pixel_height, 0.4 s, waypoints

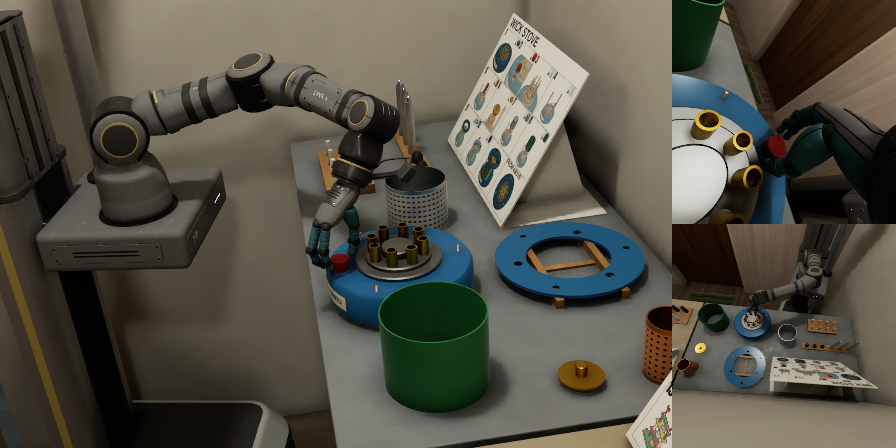R -64 655 1145, 0 100 0, -76 0 -65, 39, tips 12 13 104, 20 65 105, 5 65 105. Base. Camera 734, -5 46 89, 99 10 0

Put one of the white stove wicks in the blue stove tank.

R339226120500490500487t500507500i500493500m500492500 B500500500
